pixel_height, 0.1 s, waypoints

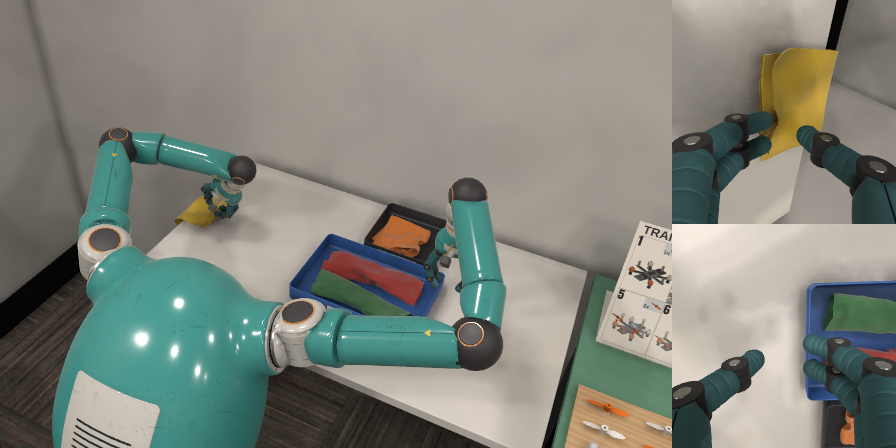R 291 976 998, 0 100 -1, -91 0 42, 32, tips 0 -25 145, 12 24 147, -12 24 147. L -283 1117 1415, -40 82 41, -77 -54 33, 20, tips 0 19 145, 12 -18 146, -12 -18 147. Base. Camera 1163, 3 64 77, 100 -5 0

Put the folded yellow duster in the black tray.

R447281186500500500501t500500500i500500500m500500500 L214205046500500502501t500499500i500501500m500501500 B500499500
